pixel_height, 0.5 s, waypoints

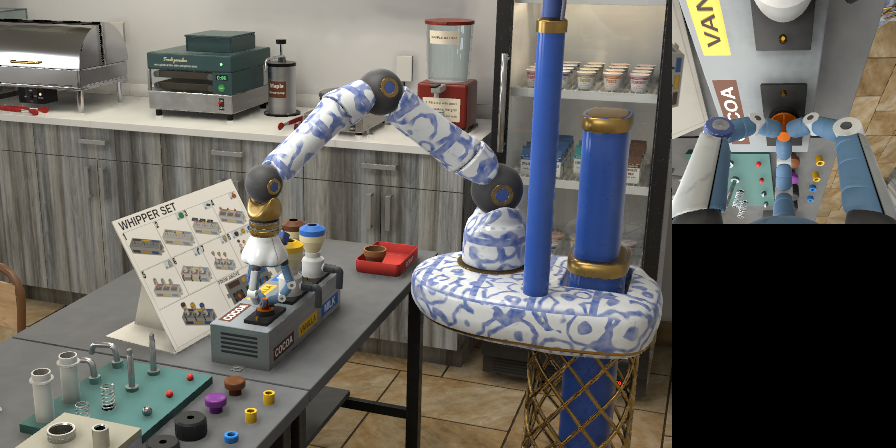R -144 706 1812, -1 100 -1, 62 0 -79, 8, tips 0 -11 132, 10 6 132, -12 7 132. Base. Camera 818, 0 28 96, 100 0 0

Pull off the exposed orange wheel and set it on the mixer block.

R264297126500500500492t500513490i481489483m519488483 B500500500
